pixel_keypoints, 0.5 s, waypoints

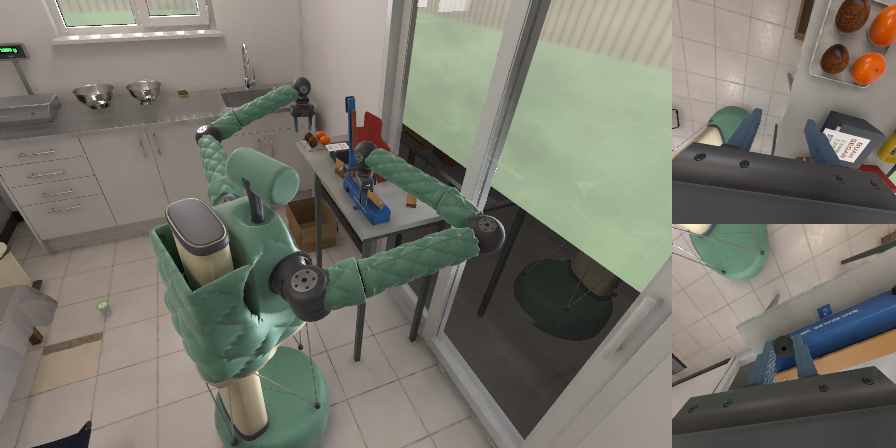R 108 -94 1430, -1 79 61, -16 -60 78, 25. L -167 -486 1821, -2 80 61, 93 -21 31, 60. Base. Camera 885, 2 -79 -61

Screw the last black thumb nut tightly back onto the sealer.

R546416487543460491542452484 L466322500 B500500500
